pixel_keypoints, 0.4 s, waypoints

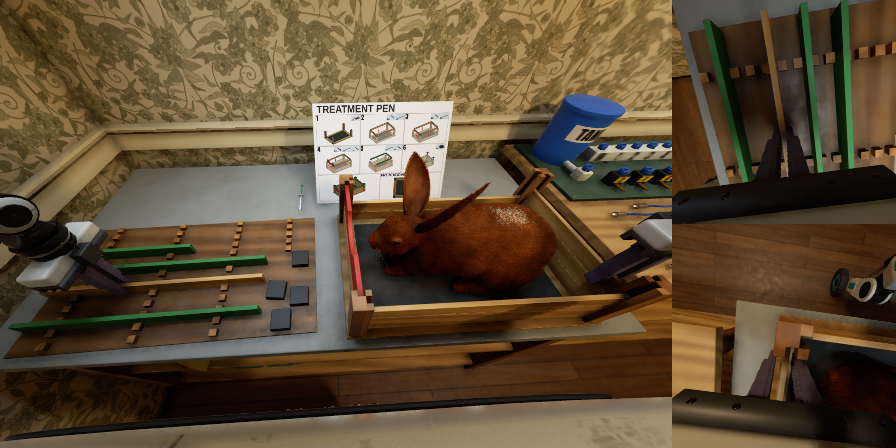R 572 113 481, -1 64 77, -100 3 -4, 26. L -512 150 535, 0 65 76, -8 -76 64, 9. Base. Head -3 50. Camera 1339, 0 -64 -77

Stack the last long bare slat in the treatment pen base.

R889440222829517285804521280 L201501313263550344257564351 B500500500 E500499
